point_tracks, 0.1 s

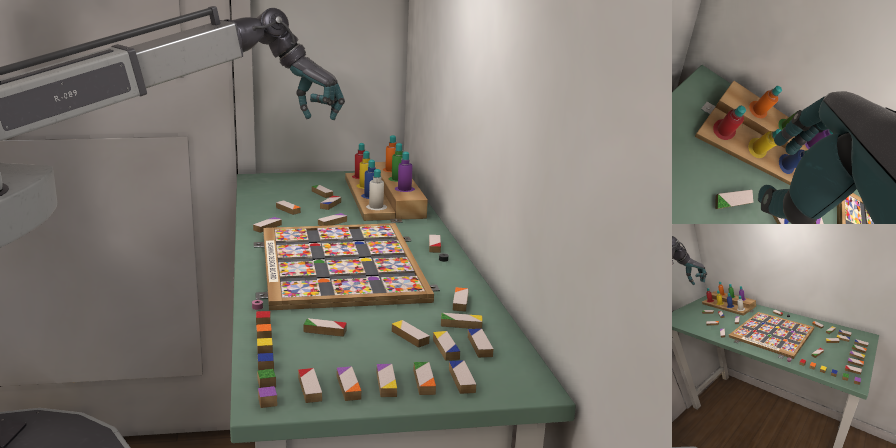R -36 -260 1820, 0 94 33, 100 0 -2, 44, tips 15 18 122, 24 77 123, 7 77 123, -8 32 78, -18 32 70. Base. Camera 557, 0 -94 -34
0: (319.3, 60.7, 1.780)
1: (306.2, 112.3, 1.821)
2: (333.2, 112.4, 1.820)
3: (0.015, 0.018, 0.122)
4: (0.024, 0.077, 0.123)
5: (0.007, 0.077, 0.123)
6: (-0.008, 0.032, 0.078)
7: (-0.018, 0.032, 0.070)
base: (0.000, 0.000, 0.000)

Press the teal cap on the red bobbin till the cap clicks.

0: (304.9, 60.5, 1.761)
1: (291.4, 112.7, 1.801)
2: (319.5, 112.9, 1.800)
3: (0.015, 0.017, 0.122)
4: (0.024, 0.078, 0.123)
5: (0.006, 0.077, 0.123)
6: (-0.008, 0.031, 0.078)
7: (-0.017, 0.032, 0.071)
